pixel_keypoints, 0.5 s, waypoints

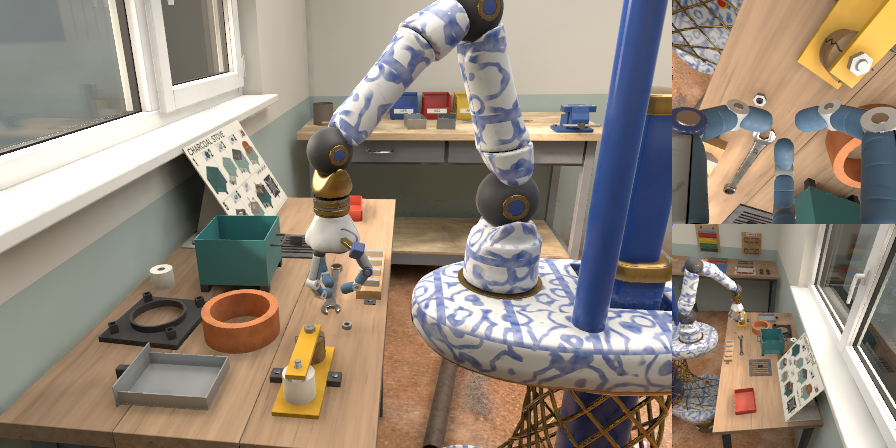R -4 120 887, 2 93 36, -100 -1 8, 23, tips 0 -19 132, 17 9 132, -17 10 132. Base. Camera 523, -2 -93 -36

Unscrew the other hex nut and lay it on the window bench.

R476521449483627434475613469i499499500m500500500 B500500500
